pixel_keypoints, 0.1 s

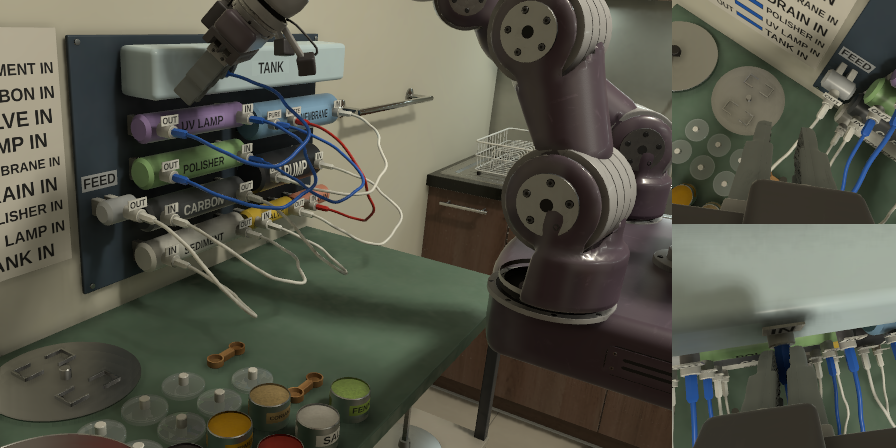R -187 -262 1087, -47 54 70, 56 -44 70, 11. L -191 -178 863, -70 65 31, 13 -32 94, 21. Base. Camera 1398, 6 -95 -32

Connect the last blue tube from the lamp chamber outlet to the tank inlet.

R410183503378265507387261500 L413200502360297501349303501 B500500500
